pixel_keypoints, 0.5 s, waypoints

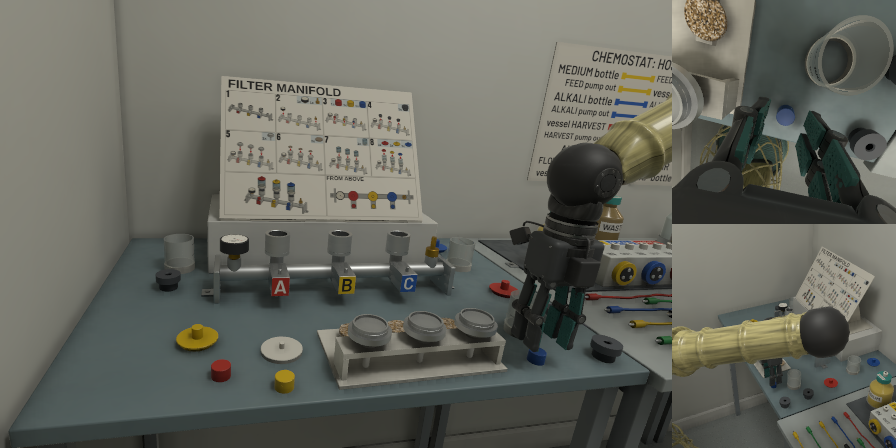R 304 157 628, -9 95 29, 97 2 23, 43. Camera 362, 8 -95 -29

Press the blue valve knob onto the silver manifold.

R719571516
